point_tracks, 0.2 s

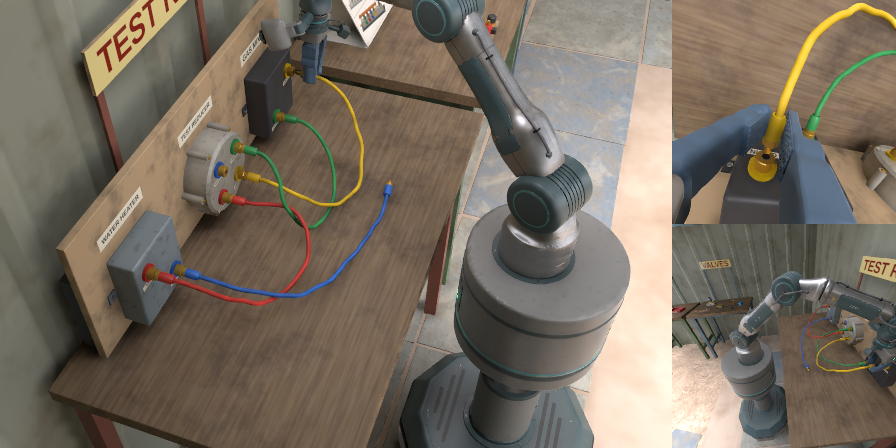R -62 -355 1834, -8 74 67, -34 61 -71, 16. Base. Camera 1259, 0 -69 -73
0: (312.1, 31.2, 1.753)
1: (312.0, 72.6, 1.847)
2: (306.6, 79.7, 1.821)
base: (0.000, 0.000, 0.000)

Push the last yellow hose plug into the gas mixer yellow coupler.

0: (309.5, 30.3, 1.756)
1: (308.2, 73.3, 1.844)
2: (305.2, 77.2, 1.829)
